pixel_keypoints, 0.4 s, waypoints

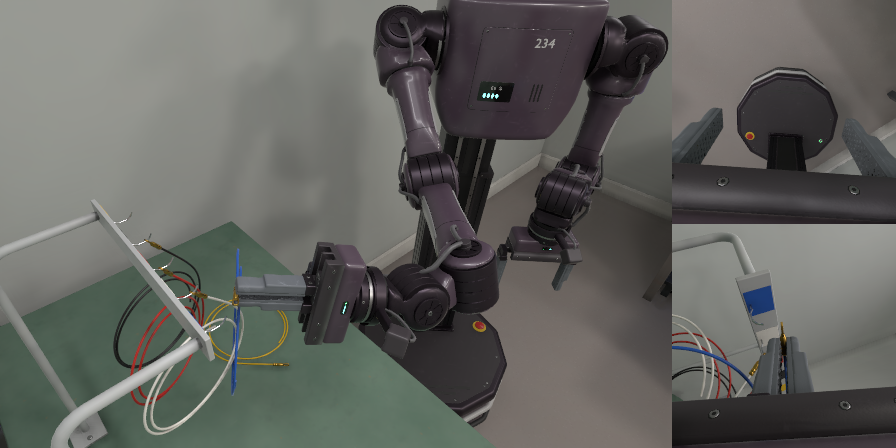R -96 73 476, -93 -9 -35, 24 -87 -42, 5. L 378 114 881, -2 79 61, -100 -5 3, 110. Camera 741, 2 -79 -61

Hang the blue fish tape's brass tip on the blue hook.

R508612503405619501408597506 L707514500
